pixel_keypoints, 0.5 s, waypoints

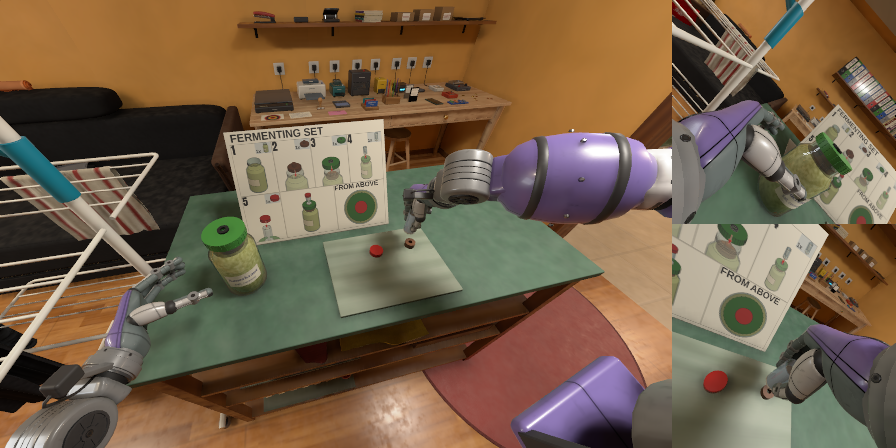R 191 -6 562, 0 71 70, 3 -70 71, 22, tips 15 27 124, 24 64 125, 6 64 125, -10 40 60. L -279 103 427, 61 -45 65, 79 43 -44, 93, tips 15 7 125, 21 -101 125, 4 -101 125, -13 -102 122. Base. Head -23 44. Camera 491, 0 -71 -70

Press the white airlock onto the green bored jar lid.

R540393329533476364533464350t503531488i498484494m499484493r500502496 L274649500370605497339556503t500500500i500499500m500500500r500500500 B500500500 E500499
